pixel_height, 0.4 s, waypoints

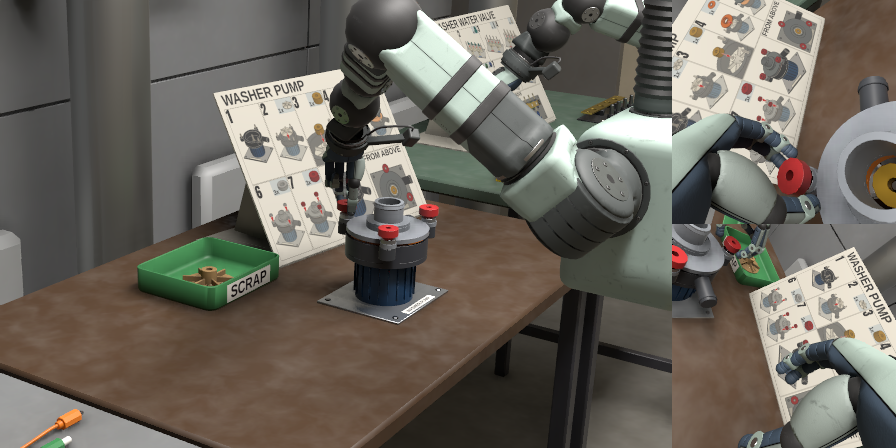R 259 439 1806, 1 100 -4, -100 2 5, 60, tips 13 3 105, 20 76 106, 5 76 105, -9 34 55. L 36 505 1622, 2 100 -1, 18 -1 -98, 35, tips 13 -16 104, 20 -62 105, 6 -63 105, -9 -34 55. Base. Camera 643, 1 32 95, 100 -3 0

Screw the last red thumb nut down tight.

R482136203500500500501t500500500i500500500m500500500r500500500 L347202138499388501499t500499500i499501500m500502499r500500500 B500500500
